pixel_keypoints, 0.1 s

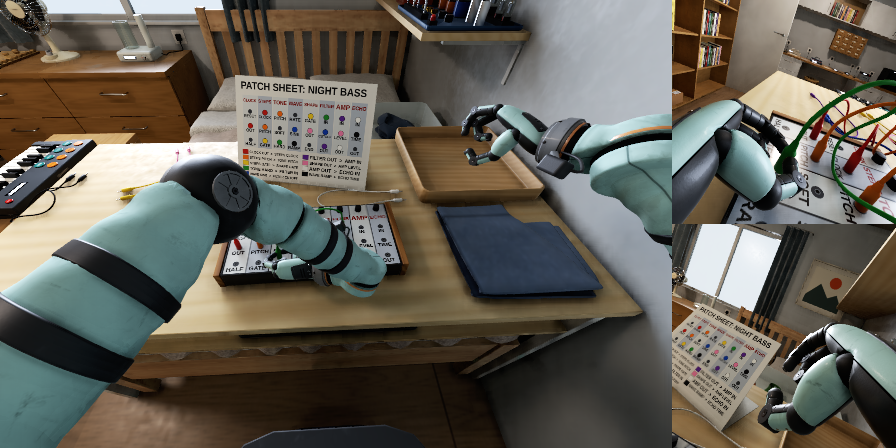R 215 -135 422, -55 17 82, -9 -98 15, 13, tips 14 22 91, 14 57 91, 5 37 62. L -130 64 548, -54 -28 80, 82 -38 43, 1, tips 16 -29 90, 16 -47 92, 6 -38 53. Base. Head -3 38. Camera 1319, 1 -67 -74

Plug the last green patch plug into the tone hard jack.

R713320500626396499623365501t500500499i500500500m500500500 L465580501445542498439546504t502482490i504517486 B500500500 E500500
